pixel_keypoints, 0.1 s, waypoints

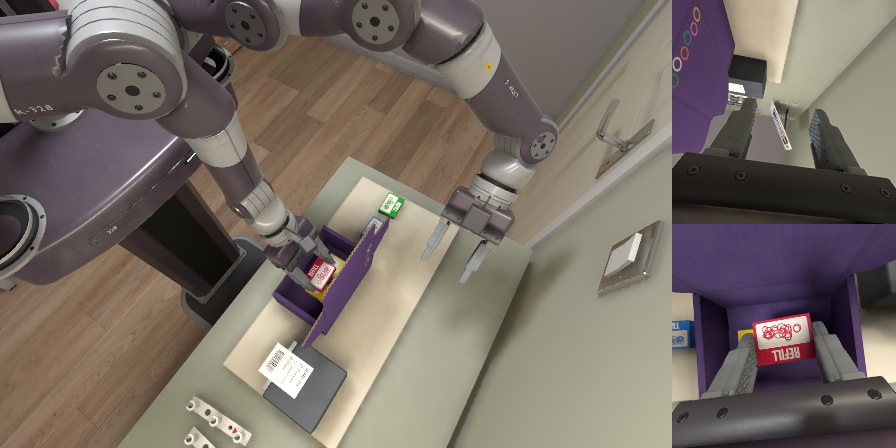R -38 97 698, 46 64 61, -51 76 -41, 59. L 185 66 574, -38 84 38, 83 49 -27, 58. Base. Camera 777, -3 -45 -89

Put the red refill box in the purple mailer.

R454508515494542509475583518 L646465499630576498588540499 B500500500
